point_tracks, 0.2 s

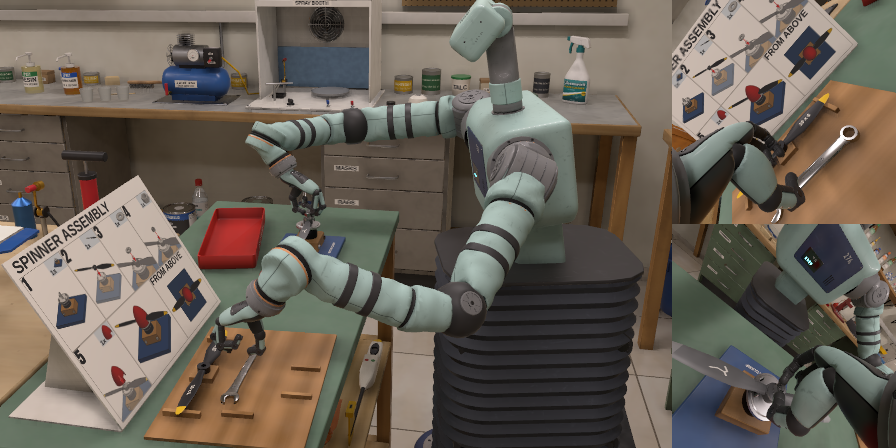R -65 -16 1671, 1 93 36, 90 15 -40, 4, tips 14 26 90, 17 49 93, 5 37 53. L -159 216 1195, 0 93 37, 98 7 -18, 14, tips 14 -20 91, 14 -58 91, 5 -37 62. Base. Camera 683, -1 -93 -36
0: (305.7, 165.9, 1.628)
1: (302.3, 215.1, 1.676)
2: (311.6, 216.6, 1.666)
3: (0.014, 0.026, 0.090)
4: (0.017, 0.049, 0.093)
5: (0.005, 0.037, 0.053)
10: (234.6, 288.8, 1.151)
11: (248.6, 355.0, 1.192)
12: (228.7, 352.9, 1.199)
13: (0.014, -0.020, 0.091)
14: (0.014, -0.058, 0.091)
15: (0.005, -0.037, 0.062)
base: (0.000, 0.000, 0.000)

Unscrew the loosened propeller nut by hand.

0: (305.4, 166.3, 1.628)
1: (302.5, 214.7, 1.680)
2: (311.0, 217.6, 1.662)
3: (0.014, 0.023, 0.090)
4: (0.018, 0.052, 0.093)
5: (0.005, 0.037, 0.054)
10: (234.5, 289.0, 1.151)
11: (248.6, 355.2, 1.192)
12: (228.4, 353.1, 1.199)
14: (0.015, -0.058, 0.092)
